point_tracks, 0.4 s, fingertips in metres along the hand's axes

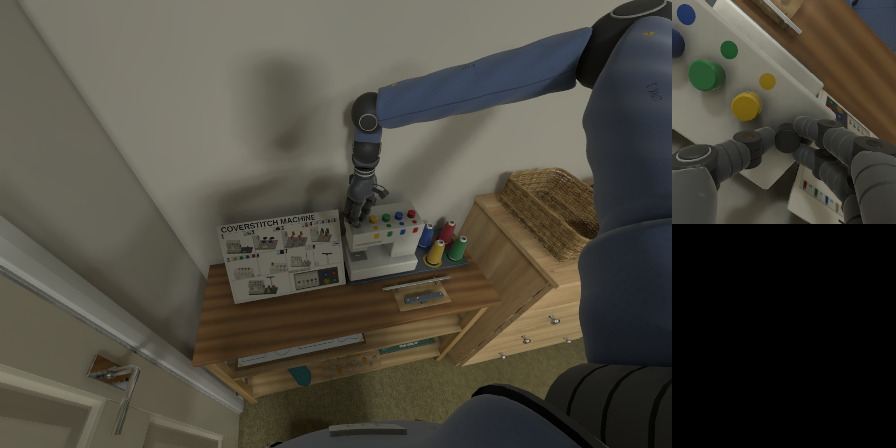R 81 -21 862, 0 70 72, -68 53 -51, 16, tips 0 -19 176, 15 19 178, -15 20 178. Base. Camera 876, 0 -70 -71
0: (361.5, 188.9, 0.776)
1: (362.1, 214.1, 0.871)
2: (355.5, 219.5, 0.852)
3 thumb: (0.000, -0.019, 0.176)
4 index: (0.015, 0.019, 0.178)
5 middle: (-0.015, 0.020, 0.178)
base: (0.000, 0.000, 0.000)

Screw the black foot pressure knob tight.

0: (361.7, 189.4, 0.774)
1: (362.2, 217.1, 0.860)
2: (356.0, 217.5, 0.859)
3 thumb: (0.000, -0.010, 0.172)
4 index: (0.015, 0.013, 0.176)
5 middle: (-0.015, 0.013, 0.175)
